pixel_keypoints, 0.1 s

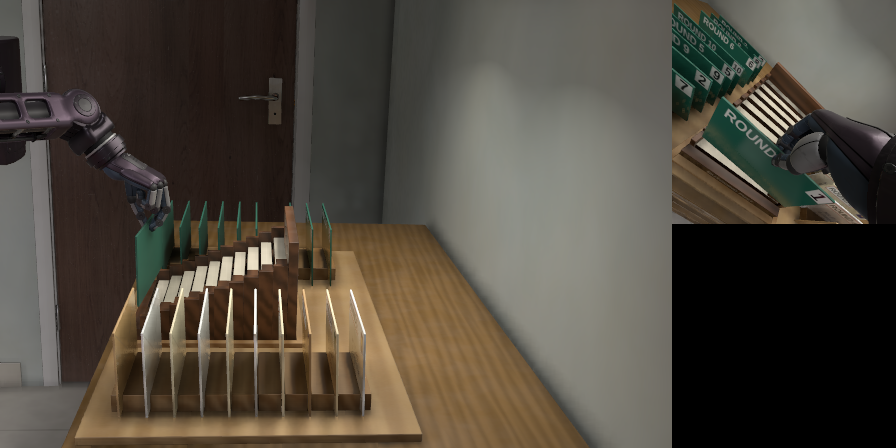R -297 -2 1288, 2 96 27, 100 -4 8, 0, tips 13 34 105, 20 46 105, 6 45 105, -9 36 47, -18 35 43. Base. Camera 521, 4 -96 -26

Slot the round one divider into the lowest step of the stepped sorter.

R304386492305496497318495497t501512496i499494497m499493496r500499500l501499501 B500500500
